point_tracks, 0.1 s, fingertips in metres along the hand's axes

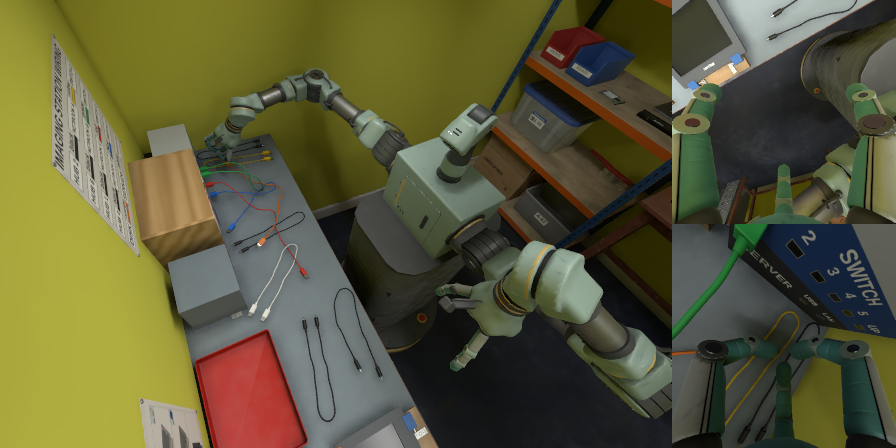R -445 -268 1160, -59 45 67, -44 -88 20, 18, tips 0 -17 133, 14 8 132, -15 8 132. L 262 202 605, -9 56 82, -50 -74 46, 142, tips 0 82 147, 71 -41 147, -71 -41 147. Base. Camera 1714, 9 -56 -82
0: (228.8, 131.8, 1.079)
1: (219.3, 156.5, 1.156)
2: (215.7, 148.1, 1.163)
3 thumb: (0.000, -0.017, 0.133)
4 index: (0.014, 0.008, 0.132)
5 middle: (-0.015, 0.008, 0.132)
10: (499.6, 304.1, 0.506)
11: (440.7, 290.7, 0.642)
12: (497.8, 364.1, 0.568)
13 thumb: (0.000, 0.082, 0.147)
14 index: (0.071, -0.041, 0.147)
15 middle: (-0.071, -0.041, 0.147)
base: (0.000, 0.000, 0.000)

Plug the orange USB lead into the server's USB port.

0: (230.5, 134.1, 1.070)
1: (220.4, 156.5, 1.152)
2: (218.9, 147.7, 1.162)
3 thumb: (0.000, -0.018, 0.133)
10: (499.7, 304.1, 0.506)
11: (440.8, 290.6, 0.642)
12: (497.8, 364.1, 0.568)
